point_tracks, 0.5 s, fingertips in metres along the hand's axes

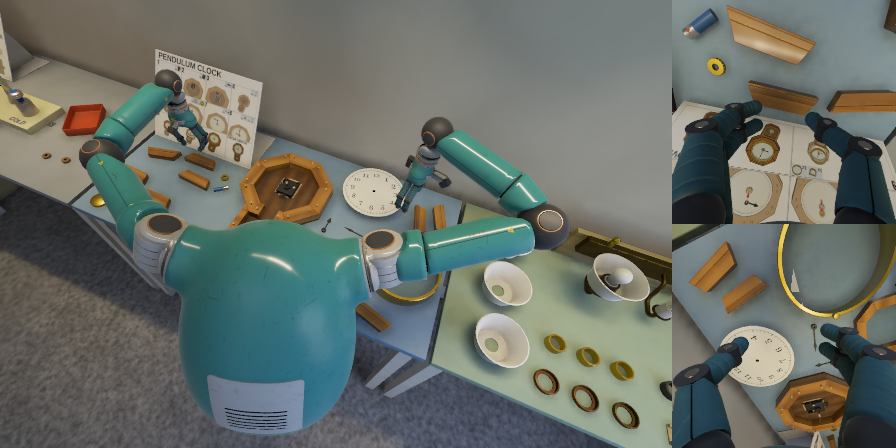R 220 -80 933, -7 57 82, -62 62 -48, 80, tips 0 -49 145, 12 48 147, -12 48 147. L -511 -286 1126, -8 56 83, -98 -21 5, 47, tips 0 33 145, 12 -32 147, -12 -32 147. Base. Camera 907, 7 -56 -82
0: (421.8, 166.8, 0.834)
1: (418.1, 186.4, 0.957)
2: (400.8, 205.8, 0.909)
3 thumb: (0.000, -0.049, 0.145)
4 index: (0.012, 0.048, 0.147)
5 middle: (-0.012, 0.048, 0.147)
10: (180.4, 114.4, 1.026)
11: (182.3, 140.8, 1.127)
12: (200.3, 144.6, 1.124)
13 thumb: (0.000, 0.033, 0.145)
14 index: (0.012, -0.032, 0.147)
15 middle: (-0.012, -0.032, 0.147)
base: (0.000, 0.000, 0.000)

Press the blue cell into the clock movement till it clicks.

0: (421.8, 166.8, 0.834)
1: (418.2, 186.3, 0.957)
2: (400.8, 205.9, 0.909)
4 index: (0.012, 0.048, 0.146)
5 middle: (-0.012, 0.048, 0.146)
10: (202.3, 144.1, 1.009)
11: (209.7, 167.0, 1.116)
12: (213.2, 173.9, 1.099)
13 thumb: (0.000, 0.012, 0.141)
14 index: (0.012, -0.015, 0.144)
15 middle: (-0.012, -0.014, 0.144)
